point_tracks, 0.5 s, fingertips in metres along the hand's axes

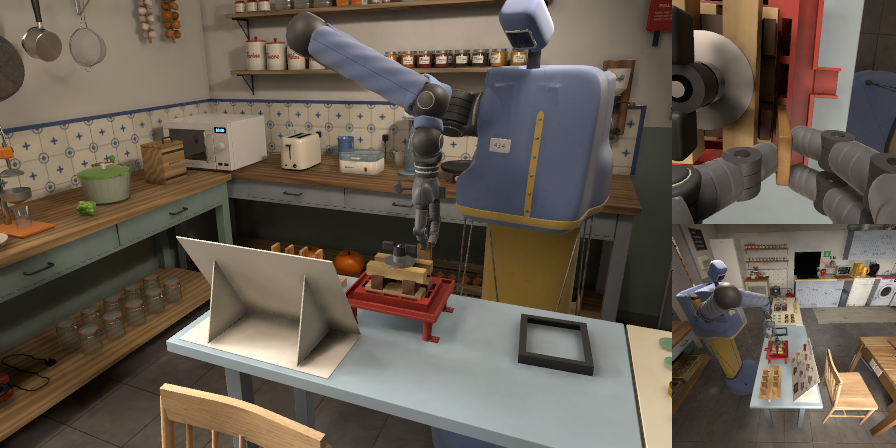R 236 44 1314, 4 94 33, 42 -32 85, 3, tips 0 -14 175, 15 12 178, -15 12 178. Base. Camera 1520, -3 -94 -33
0: (425.1, 196.0, 1.274)
1: (423.1, 241.1, 1.304)
2: (425.4, 238.0, 1.324)
3 thumb: (0.000, -0.014, 0.175)
4 index: (0.015, 0.012, 0.178)
5 middle: (-0.015, 0.012, 0.178)
base: (0.000, 0.000, 0.000)

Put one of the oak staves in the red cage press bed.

0: (425.2, 202.5, 1.280)
1: (423.3, 247.0, 1.311)
2: (425.3, 244.3, 1.328)
3 thumb: (0.000, 0.014, 0.161)
4 index: (0.015, -0.010, 0.167)
5 middle: (-0.015, -0.010, 0.167)
